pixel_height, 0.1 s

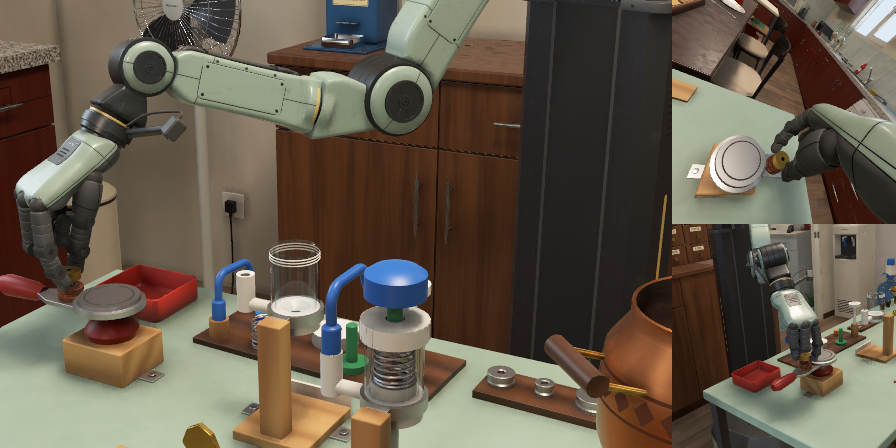R -326 444 1124, 0 100 0, -80 0 -60, 1, tips 1 43 149, 37 72 150, 8 54 85, -14 50 75. Camera 563, 0 33 95, 100 0 0

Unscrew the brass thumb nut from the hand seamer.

R068268118500500500506t504495500i497506500m500499499r500500500
